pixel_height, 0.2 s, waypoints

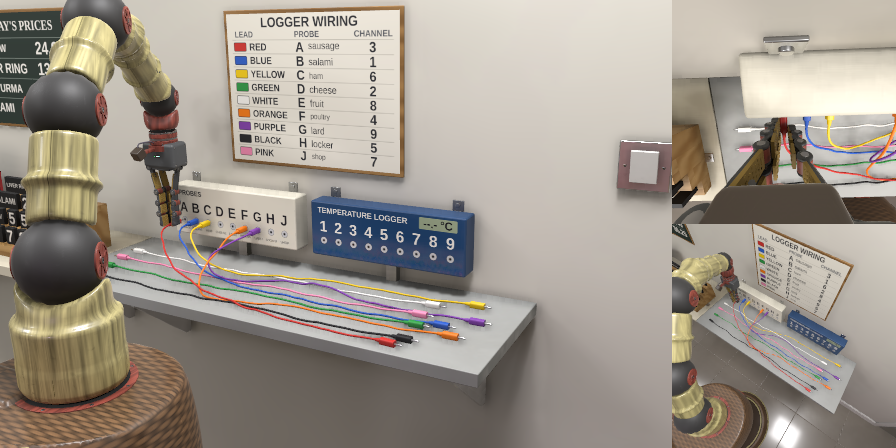R -398 452 1664, 1 100 2, 87 0 -50, 11. Base. Camera 549, -1 28 96, 100 3 0

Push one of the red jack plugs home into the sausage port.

R172215097500500500489 B500500500
